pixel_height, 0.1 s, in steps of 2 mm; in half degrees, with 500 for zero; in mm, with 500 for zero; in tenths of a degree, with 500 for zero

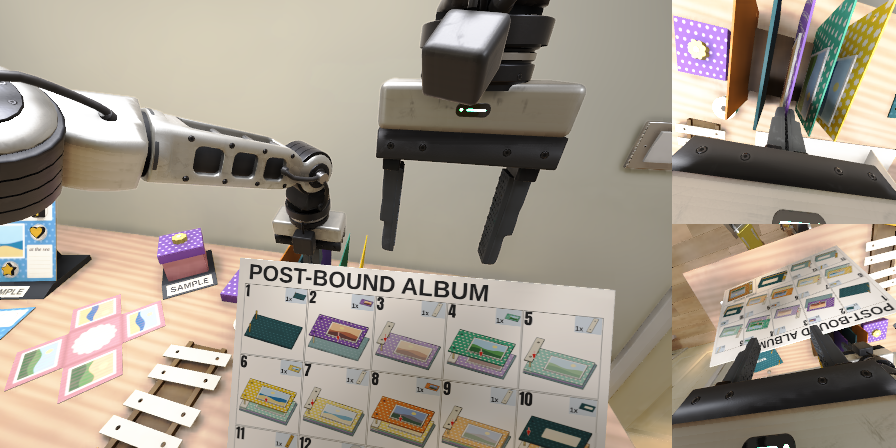R 87 130 201, 0 100 0, -97 0 24, 70. L -42 331 417, 1 99 17, 98 2 -20, 1. Base. Camera 1274, 0 50 87, 100 0 0

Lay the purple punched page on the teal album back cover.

R437240572500555500460 L310247496493494494499 B500500500
